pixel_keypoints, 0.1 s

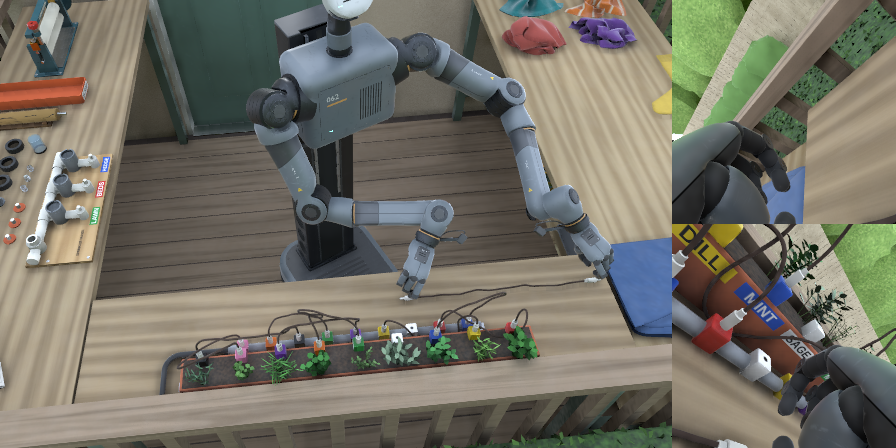R 195 174 1560, -31 67 67, -27 62 -74, 8, tips 17 29 107, 25 64 109, 6 44 75, -13 40 67. L 700 122 1569, 39 60 70, -46 -53 71, 8, tips 17 -29 107, 25 -63 109, 6 -44 75, -13 -40 67. Base. Camera 1412, -3 -61 -80

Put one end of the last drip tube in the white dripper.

R594558509571593504570601508t500500500i500500500m500500500r500500501 L750534510757565506762571509t500500500i500500500m500500500r500500500 B500500500
